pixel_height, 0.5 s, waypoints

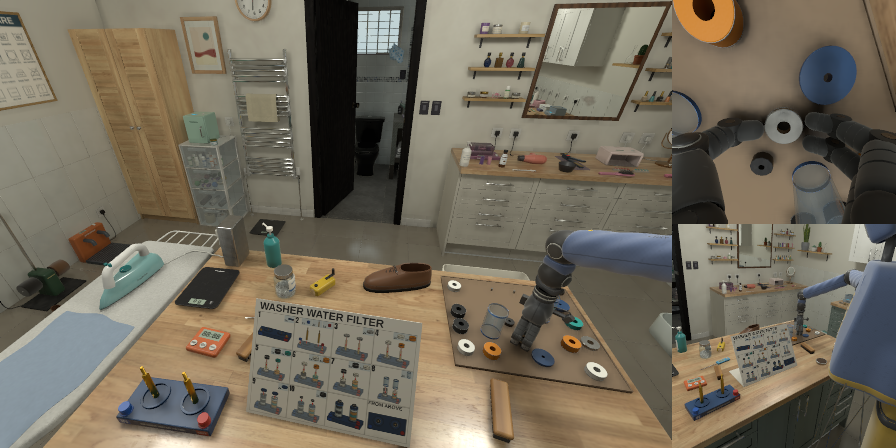R 603 820 658, 0 100 0, -71 0 -70, 47, tips 0 -35 159, 15 34 160, -15 34 160. Base. Camera 837, 0 51 86, 100 1 0

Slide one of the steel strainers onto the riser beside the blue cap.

R524336017500500500489t500506500i500493500m500493501 B500500500
